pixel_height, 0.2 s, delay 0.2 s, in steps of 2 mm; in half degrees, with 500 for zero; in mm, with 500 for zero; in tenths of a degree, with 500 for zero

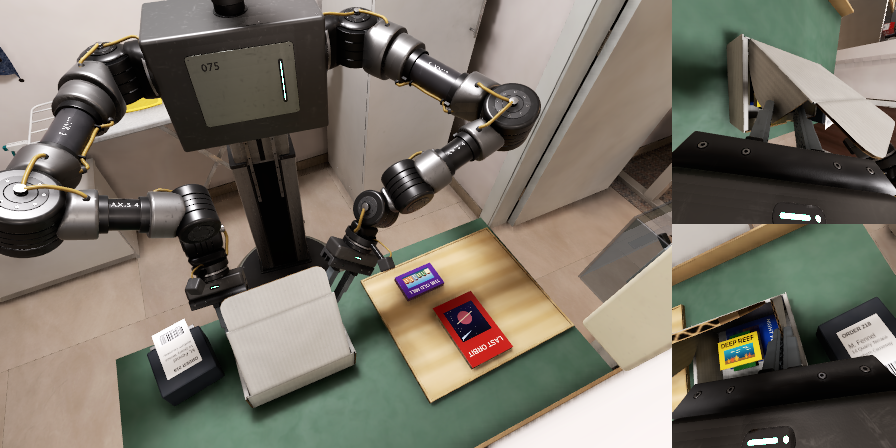R -223 753 309, 24 73 -64, -95 5 -30, 2. L -25 742 386, -47 70 -54, -77 -62 -15, 29. Base. Camera 1755, -1 79 61, 100 2 0

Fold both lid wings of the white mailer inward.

R233329493487500495499 L340275514501497516503 B500500500
